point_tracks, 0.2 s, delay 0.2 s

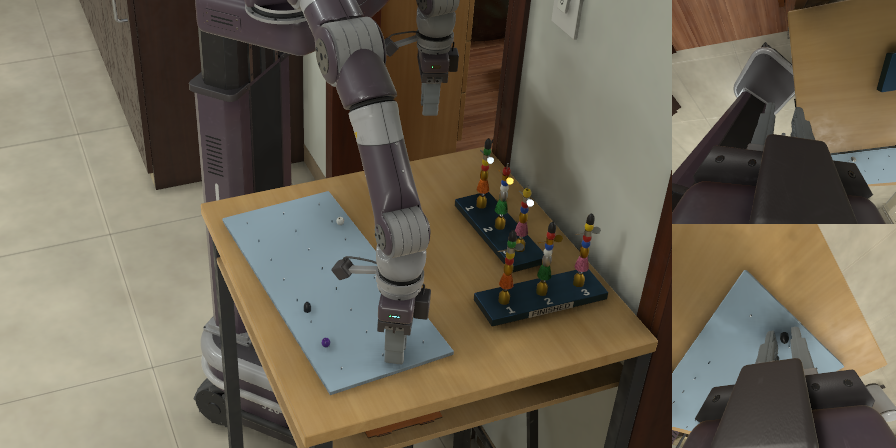R 91 190 1601, -1 80 60, -17 59 -79, 22. L 180 -230 2018, -1 79 61, 2 61 -79, 26. Camera 1937, 1 -80 -60
0: (398.1, 287.3, 1.529)
1: (396.3, 338.3, 1.617)
2: (392.9, 357.0, 1.584)
10: (432.8, 47.2, 1.945)
11: (429.7, 109.5, 2.000)
12: (427.4, 96.9, 2.037)

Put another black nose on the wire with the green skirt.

0: (398.3, 287.4, 1.529)
1: (395.8, 341.1, 1.612)
2: (393.4, 354.1, 1.589)
10: (432.9, 47.3, 1.945)
11: (429.7, 109.5, 2.000)
12: (427.4, 97.0, 2.037)
